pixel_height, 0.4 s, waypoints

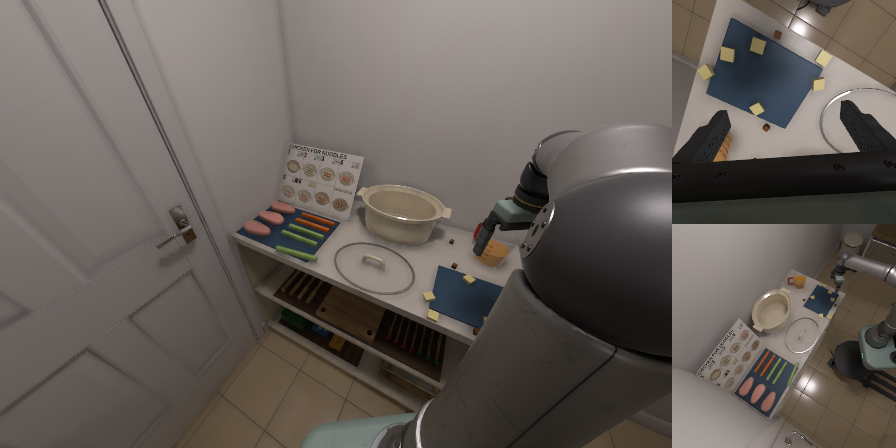R 390 368 378, 0 100 0, -100 0 -9, 110. Base. Head -5 38. Camera 650, 0 62 79, 100 0 0

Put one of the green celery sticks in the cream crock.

R502247282500500500500 B502499535 E500499
